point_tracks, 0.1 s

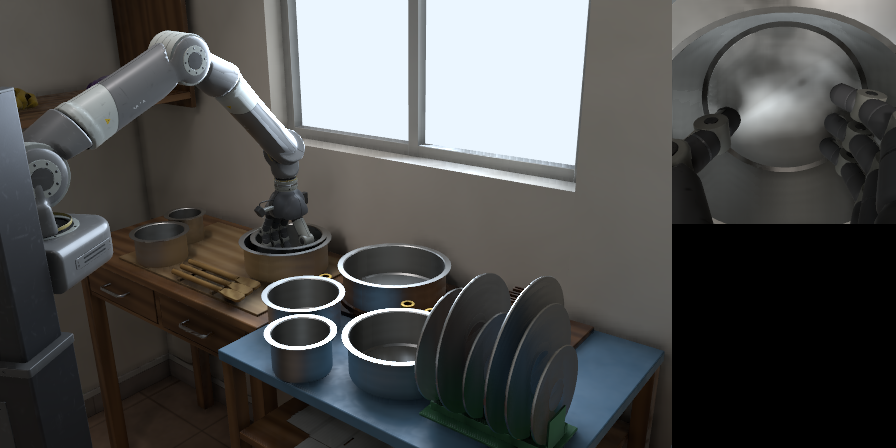R -121 74 1806, 4 94 34, -67 -23 71, 82, tips 0 -55 177, 30 51 179, 0 51 179, -30 50 179. Base. Camera 721, -4 -94 -34
0: (286.5, 207.9, 1.766)
1: (301.6, 256.0, 1.770)
2: (277.4, 246.1, 1.842)
3: (0.000, -0.055, 0.177)
4: (0.030, 0.051, 0.179)
5: (0.000, 0.051, 0.179)
6: (-0.030, 0.050, 0.179)
base: (0.000, 0.000, 0.000)

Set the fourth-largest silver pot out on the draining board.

0: (286.6, 208.0, 1.766)
1: (304.9, 257.4, 1.761)
2: (274.4, 244.9, 1.852)
3: (0.000, -0.070, 0.176)
4: (0.030, 0.067, 0.178)
5: (0.000, 0.067, 0.178)
6: (-0.030, 0.067, 0.178)
